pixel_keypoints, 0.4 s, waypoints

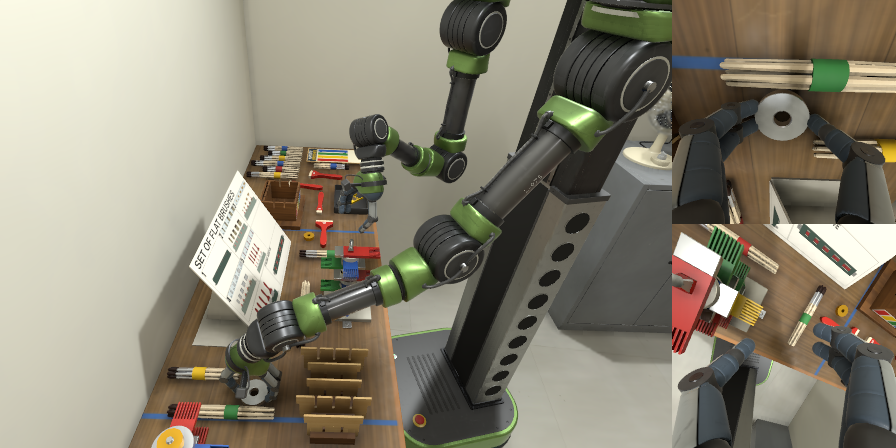R 48 -17 1036, -32 74 59, -54 -65 53, 64, tips 0 -42 146, 12 40 147, -12 40 147. L -182 364 836, -4 81 58, -100 -7 3, 52, tips 0 34 145, 12 -35 146, -12 -35 146. Base. Camera 808, 4 -81 -59

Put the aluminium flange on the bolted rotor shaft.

R528459581513512589499496550t500515498i500487498m500487498 L411689490404739491429742491t500487498i500511498m500511498 B500500500
